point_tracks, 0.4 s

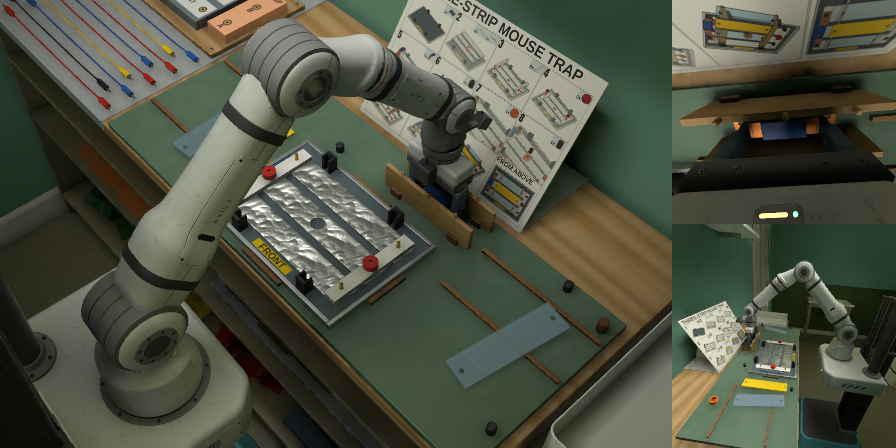R 176 -44 1504, 0 63 78, 66 58 -48, 87. Base. Camera 1181, -1 -63 -78
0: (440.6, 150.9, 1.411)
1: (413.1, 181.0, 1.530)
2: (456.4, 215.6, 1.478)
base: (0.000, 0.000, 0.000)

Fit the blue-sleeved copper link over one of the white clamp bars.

0: (442.1, 137.7, 1.387)
1: (416.0, 171.0, 1.503)
2: (456.0, 202.3, 1.457)
